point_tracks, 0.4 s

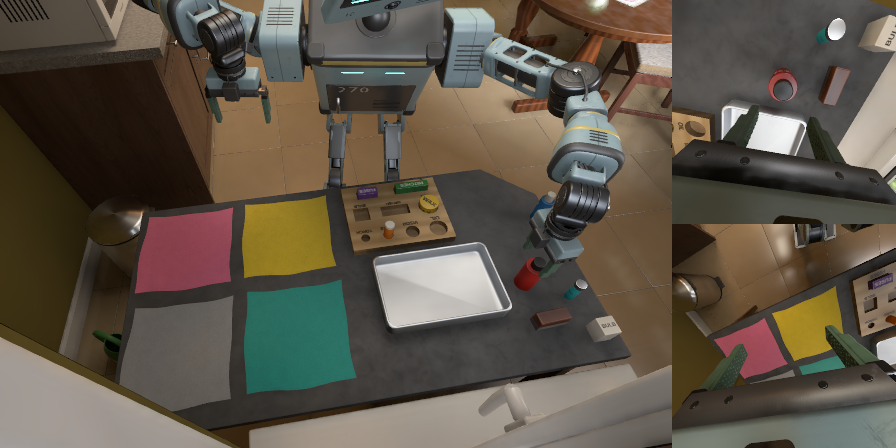R -227 -262 945, 1 58 81, 100 2 -3, 110. L 464 80 892, 2 59 81, 17 80 -58, 67. Base. Camera 925, -1 -58 -81
0: (230.8, 71.7, 0.847)
1: (216.0, 115.6, 0.947)
2: (268.7, 116.2, 0.942)
10: (559.2, 227.8, 0.795)
11: (544.9, 274.1, 0.867)
12: (527.2, 242.3, 0.917)
base: (0.000, 0.000, 0.000)

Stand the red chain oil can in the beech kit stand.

0: (231.0, 71.7, 0.847)
1: (216.1, 115.5, 0.947)
2: (268.9, 116.2, 0.942)
10: (564.3, 229.5, 0.820)
11: (549.8, 275.5, 0.890)
12: (531.8, 242.4, 0.944)
